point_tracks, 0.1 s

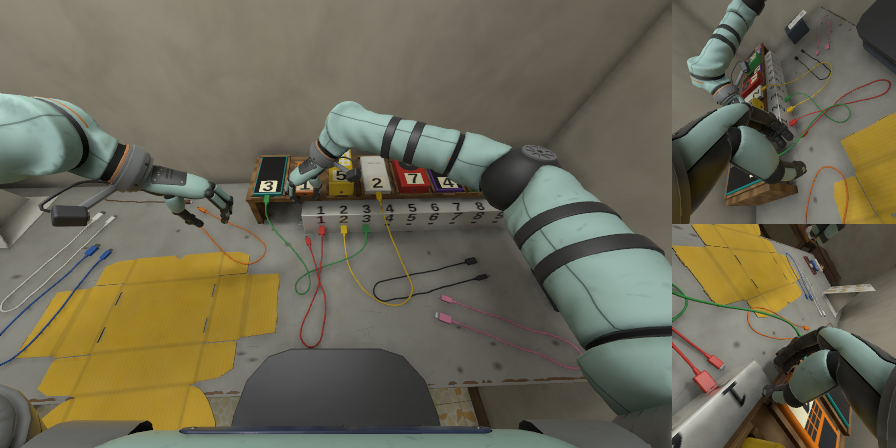R -74 -65 554, -1 51 86, -98 17 -11, 26, tips 13 20 104, 20 58 106, 6 60 105. L -223 -9 400, 0 59 81, -94 27 -20, 29, tips 13 -19 104, 19 -60 105, 5 -60 106. Base. Head 0 48. Camera 535, 0 -59 -81
0: (298.7, 159.9, 0.451)
1: (314.4, 195.1, 0.556)
2: (295.8, 198.1, 0.551)
3: (0.013, 0.020, 0.104)
4: (0.020, 0.058, 0.106)
5: (0.006, 0.060, 0.105)
10: (170.3, 164.1, 0.303)
11: (195.5, 221.6, 0.395)
12: (224.2, 214.5, 0.405)
13: (0.013, -0.019, 0.104)
14: (0.019, -0.060, 0.105)
15: (0.005, -0.060, 0.106)
base: (0.000, 0.000, 0.000)
head: (-0.001, 0.839)

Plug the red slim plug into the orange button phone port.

0: (298.3, 162.0, 0.446)
1: (314.2, 197.3, 0.551)
2: (295.5, 200.3, 0.546)
4: (0.020, 0.059, 0.106)
5: (0.005, 0.059, 0.105)
10: (170.5, 164.1, 0.303)
11: (195.7, 221.5, 0.395)
12: (224.3, 214.4, 0.405)
13: (0.014, -0.018, 0.105)
